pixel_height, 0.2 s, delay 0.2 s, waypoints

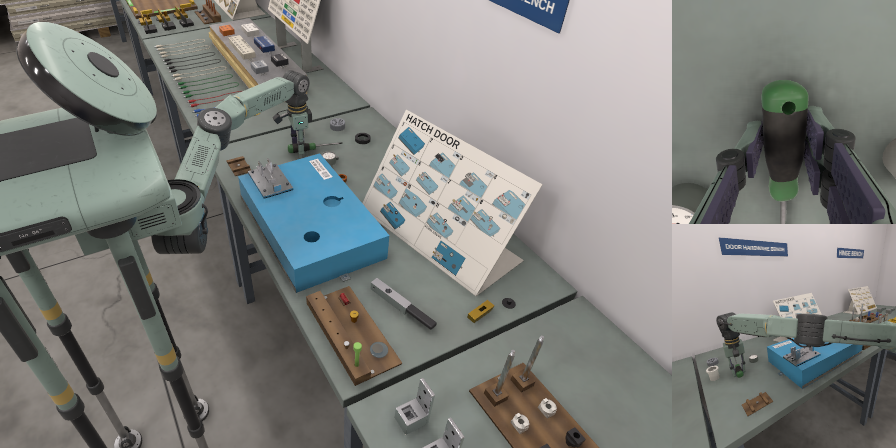R -131 1021 1555, 1 100 0, -29 0 96, 32. Base. Camera 1042, 0 67 74, 100 0 0

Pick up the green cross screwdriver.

R299143030500499501488 B501500500
